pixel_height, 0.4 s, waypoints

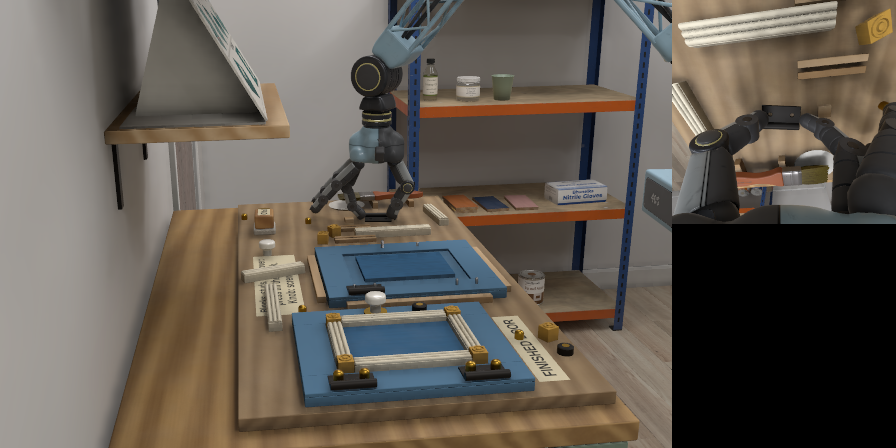R 77 465 1598, 0 100 0, -100 0 3, 42, tips 0 -34 176, 30 124 157, 0 32 178, -30 125 157. Base. Camera 507, 0 30 95, 100 1 0

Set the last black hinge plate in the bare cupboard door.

R376208041500500501491t500504500i500501500m500495500r500500500 B500500500
